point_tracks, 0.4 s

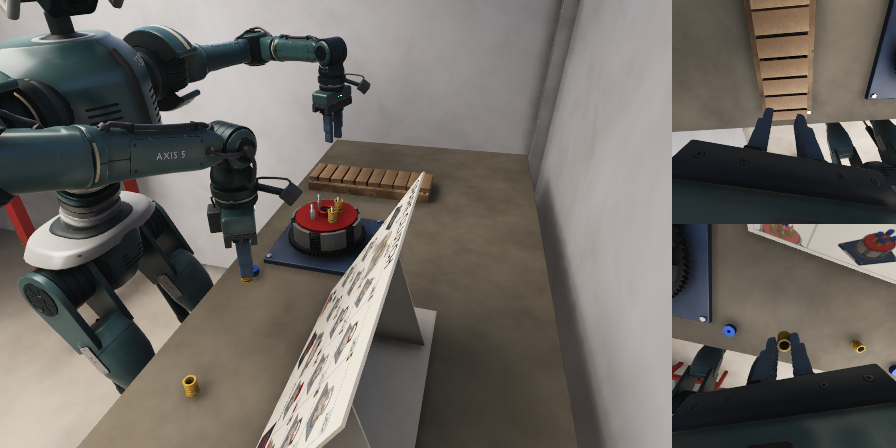R -148 68 714, 1 86 52, 21 50 -84, 18. L -6 -233 1140, 3 85 52, -56 44 -70, 30. Base. Camera 531, -3 -85 -52
0: (235.9, 200.0, 0.652)
1: (244.9, 257.8, 0.730)
2: (245.6, 271.2, 0.698)
10: (331.1, 88.1, 1.077)
11: (327.1, 137.3, 1.122)
12: (337.8, 131.6, 1.157)
base: (0.000, 0.000, 0.000)

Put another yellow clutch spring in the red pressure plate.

0: (270.1, 163.9, 0.718)
1: (275.6, 222.7, 0.789)
2: (276.7, 228.4, 0.772)
10: (331.1, 88.2, 1.077)
11: (327.1, 137.3, 1.122)
12: (337.8, 131.7, 1.156)
